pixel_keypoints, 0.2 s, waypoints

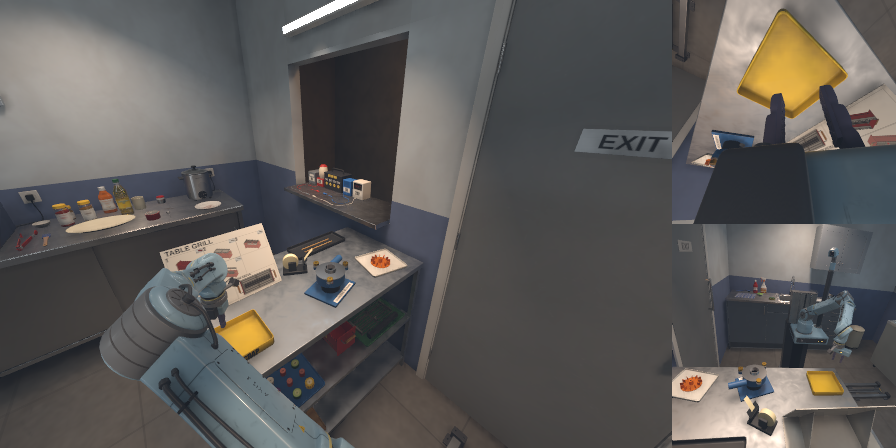R -351 303 731, 0 91 42, -100 0 0, 35. Base. Head -41 25. Camera 1611, 0 -91 -42

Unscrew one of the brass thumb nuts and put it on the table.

R377600500 B500446500
